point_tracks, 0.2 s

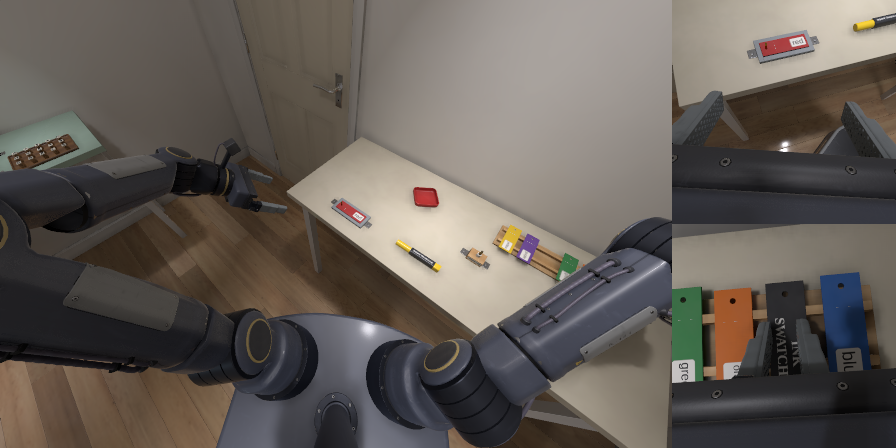R 809 189 648, 40 9 91, 74 55 -37, 22. L -167 -81 602, 66 10 74, 46 73 -51, 110. Base. Camera 684, 0 -56 -83
0: (652.3, 297.4, 0.538)
1: (606.3, 283.6, 0.655)
2: (624.0, 293.3, 0.640)
10: (227.4, 182.0, 0.513)
11: (281.0, 209.6, 0.568)
12: (265.8, 177.6, 0.635)
base: (0.000, 0.000, 0.000)

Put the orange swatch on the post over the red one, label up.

0: (646.4, 287.9, 0.537)
1: (597.0, 273.8, 0.659)
2: (623.5, 288.0, 0.635)
10: (227.3, 182.1, 0.513)
11: (281.0, 209.6, 0.568)
12: (265.7, 177.6, 0.635)
